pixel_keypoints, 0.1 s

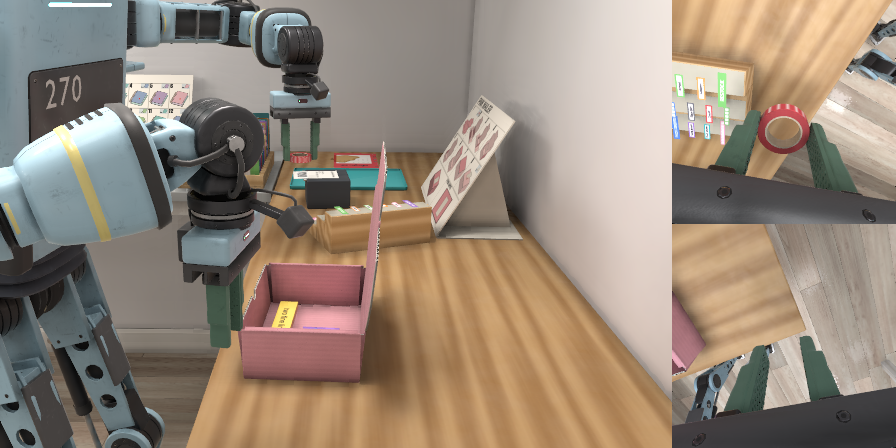R -118 111 725, -2 95 31, -17 30 -94, 30. L -71 -139 1324, -1 95 31, -97 7 -25, 44. Base. Camera 494, 1 -95 -31

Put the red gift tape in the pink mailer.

R387495499 L464306491451400492477398491 B500500500
